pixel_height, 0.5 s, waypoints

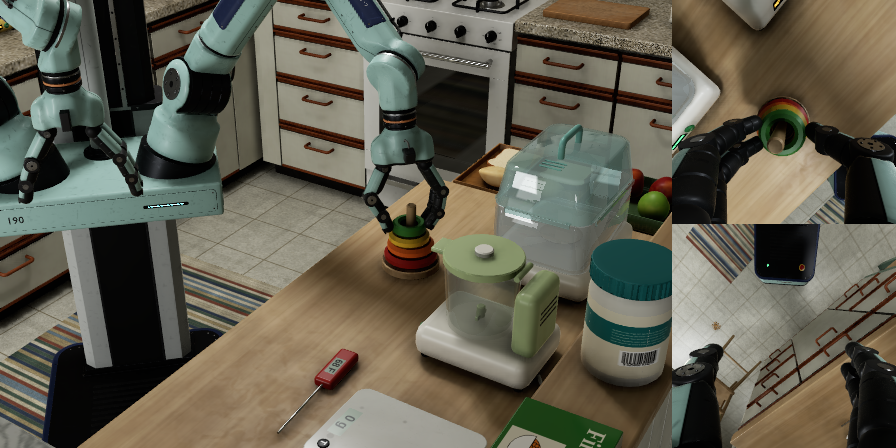R -447 699 1385, 0 100 0, 98 0 18, 152, tips 0 -92 177, 15 90 178, -15 90 178. L 109 837 1494, 7 98 -16, -98 4 -19, 54, tips 0 39 177, 15 -37 178, -15 -38 178. Camera 939, -1 49 87, 100 3 0

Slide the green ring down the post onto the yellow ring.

R080186241 L408217104500500500485t500492499i500507499m500506499
